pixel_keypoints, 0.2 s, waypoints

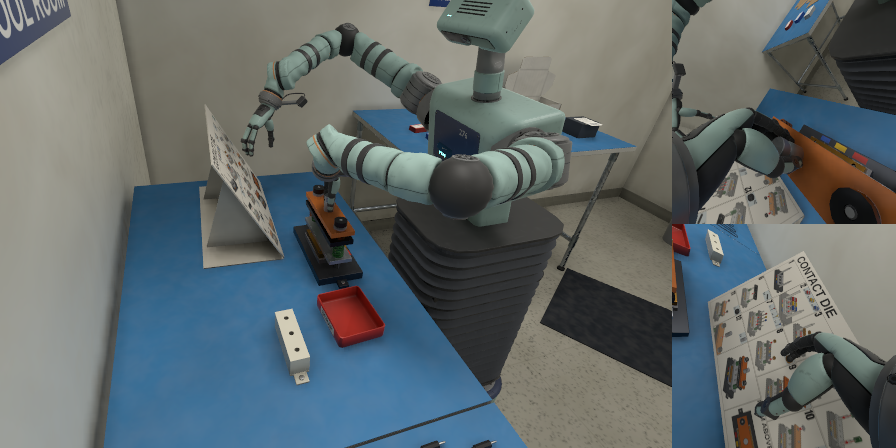R -208 -210 1111, -8 84 53, -58 40 -71, 70, tips 12 -2 104, 20 80 105, 6 81 105. L -15 -49 958, -7 84 53, 3 53 -84, 17, tips 14 -24 105, 20 -53 105, 5 -54 105. Base. Camera 619, 7 -84 -53

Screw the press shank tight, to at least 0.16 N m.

R423320500t500500500i500500500m500500500 L496398500492471506494464493t499482494i499509497m500508497 B500500500
